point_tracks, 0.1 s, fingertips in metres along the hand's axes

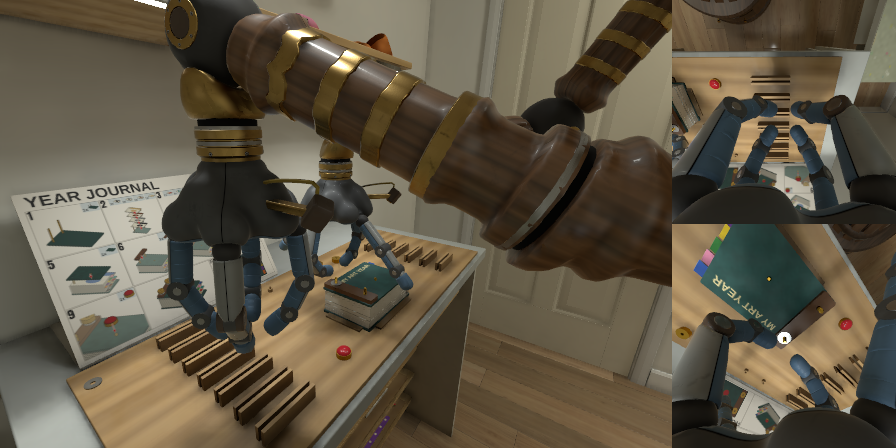R 1 89 602, 1 95 30, -61 24 -75, 32, tips 0 -26 162, 146 0 158, 0 25 163, -146 0 157. L -99 109 347, 0 95 30, 12 29 -95, 34, tips 0 27 179, 26 0 179, 0 -26 179, -26 0 179. Base. Camera 1168, -1 -95 -30
0: (335.0, 209.1, 0.567)
1: (343.3, 264.1, 0.622)
2: (327.2, 273.4, 0.583)
3 thumb: (0.000, -0.026, 0.162)
4 index: (0.146, 0.000, 0.158)
5 middle: (0.000, 0.025, 0.163)
6 ring: (-0.146, 0.000, 0.157)
10: (236.8, 217.7, 0.311)
11: (243.3, 335.4, 0.321)
12: (250.4, 307.0, 0.372)
13 thumb: (0.000, 0.027, 0.179)
14 index: (0.026, 0.000, 0.179)
15 middle: (0.000, -0.026, 0.179)
16 ring: (-0.026, 0.000, 0.179)
base: (0.000, 0.000, 0.000)

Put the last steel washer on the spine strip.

0: (334.5, 205.9, 0.564)
1: (343.1, 261.4, 0.619)
2: (327.0, 270.6, 0.581)
5 middle: (0.000, 0.026, 0.163)
10: (236.9, 217.7, 0.311)
11: (243.4, 335.4, 0.321)
12: (250.5, 306.9, 0.372)
13 thumb: (0.000, 0.026, 0.179)
15 middle: (-0.001, -0.026, 0.179)
16 ring: (-0.027, 0.000, 0.179)
